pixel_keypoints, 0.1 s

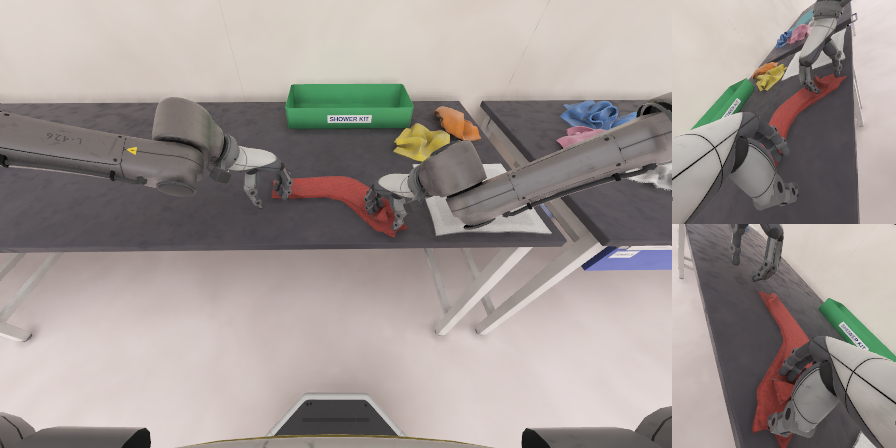R 118 -17 626, 0 66 75, -62 -59 52, 57, tips 13 14 134, 25 88 135, 7 88 136, -12 88 131. L -150 -60 594, 0 66 75, -74 51 -44, 40, tips 14 -23 134, 25 -79 135, 6 -79 135, -11 -79 132. Base. Head 0 49. Camera 481, 0 -66 -75

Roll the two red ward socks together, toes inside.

R554434504558505500534476506t500500500i500500500m500500500r500500500 L425395501426468503446453498t500500500i500500500m500500500r500499501 B500500500 E500500
